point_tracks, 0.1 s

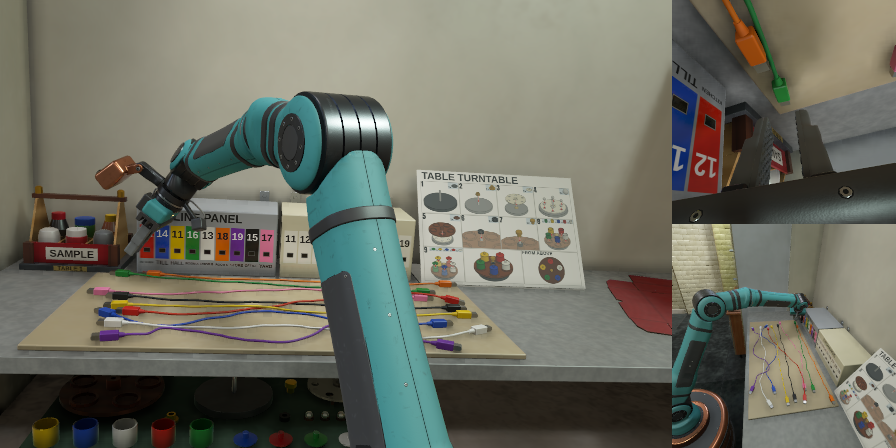R -425 49 1205, -62 76 17, -4 19 -98, 22. Camera 381, 6 -98 -19
0: (166.0, 202.3, 1.184)
1: (137.2, 243.9, 1.225)
2: (129.6, 248.4, 1.184)

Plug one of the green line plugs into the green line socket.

0: (157.8, 206.6, 1.187)
1: (129.3, 248.0, 1.228)
2: (121.4, 252.6, 1.186)
